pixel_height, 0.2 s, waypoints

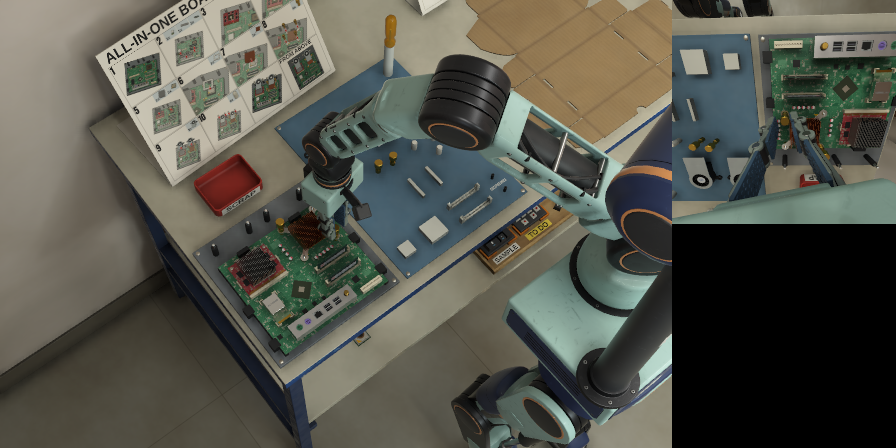R -28 1449 765, 0 100 2, -62 1 -78, 23. Base. Camera 1521, -2 88 47, 100 2 0

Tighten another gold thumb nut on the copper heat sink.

R333223073499445499500 B500500500
